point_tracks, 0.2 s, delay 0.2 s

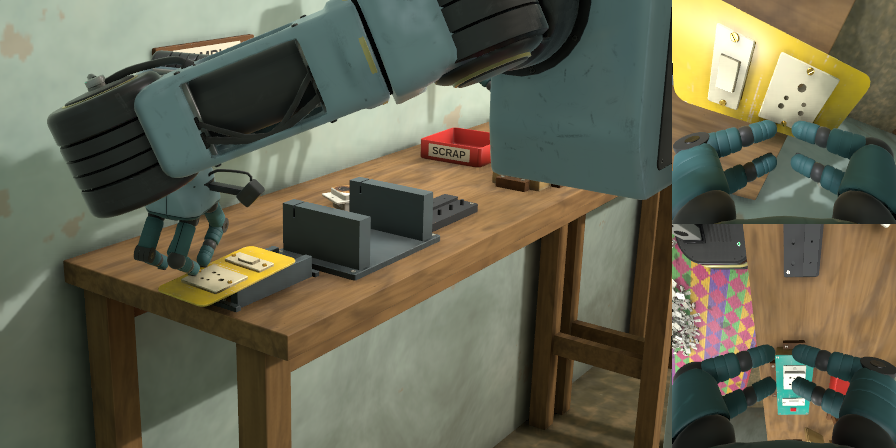R 264 -177 1501, 0 95 31, -79 -19 59, 14, tips 19 -15 109, 19 15 109, -19 15 109, -19 -15 110. L -173 56 1154, -7 92 39, -31 35 -88, 12, tips 19 14 109, 19 -14 109, -19 -15 109, -19 14 109. Base. Camera 434, 0 -95 -31
0: (518.8, 20.8, 1.464)
1: (524.4, 104.6, 1.491)
2: (504.0, 101.8, 1.511)
3: (0.019, -0.015, 0.109)
4: (0.019, 0.015, 0.109)
5: (-0.019, 0.015, 0.109)
6: (-0.019, -0.015, 0.110)
10: (183.0, 173.1, 1.107)
11: (175.7, 278.2, 1.139)
12: (188.1, 267.0, 1.168)
13: (0.019, 0.014, 0.109)
14: (0.019, -0.014, 0.109)
15: (-0.019, -0.015, 0.109)
16: (-0.019, 0.014, 0.109)
base: (0.000, 0.000, 0.000)

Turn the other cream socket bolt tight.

0: (518.9, 20.8, 1.464)
1: (524.4, 104.6, 1.491)
2: (504.2, 101.8, 1.511)
5: (-0.019, 0.016, 0.109)
10: (183.3, 174.5, 1.107)
11: (177.7, 277.9, 1.144)
12: (186.6, 269.8, 1.164)
13: (0.019, 0.009, 0.109)
14: (0.019, -0.009, 0.109)
15: (-0.019, -0.010, 0.109)
16: (-0.019, 0.009, 0.109)
